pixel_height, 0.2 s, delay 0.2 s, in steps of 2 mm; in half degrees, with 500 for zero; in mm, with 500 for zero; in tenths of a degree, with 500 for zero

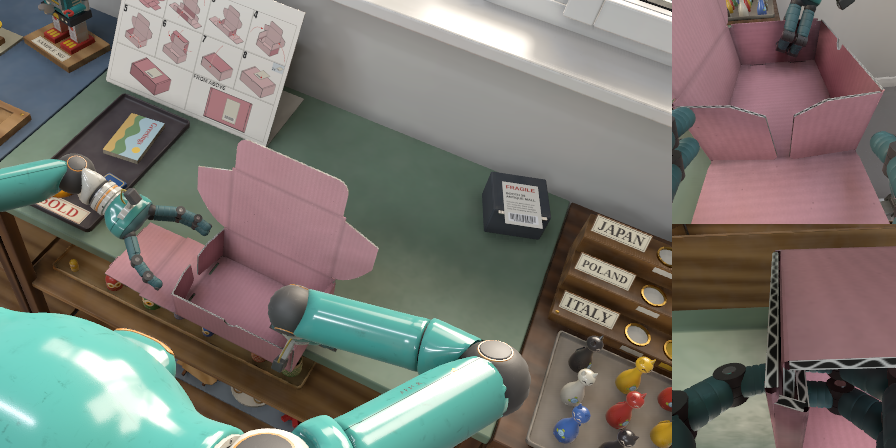R 75 1073 626, 16 92 36, -91 0 41, 4, tips 0 -10 129, 12 12 131, -12 11 128. L -165 1032 755, 83 33 -45, -50 10 -86, 121, tips 0 70 145, 12 -68 147, -12 -68 147. Base. Camera 1861, 9 77 63, 99 -11 0

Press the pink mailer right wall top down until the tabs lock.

R307334394500500500496t500510495i500492496m500486488 L174244428528524500488t500494500i500508500m500507500 B500500500
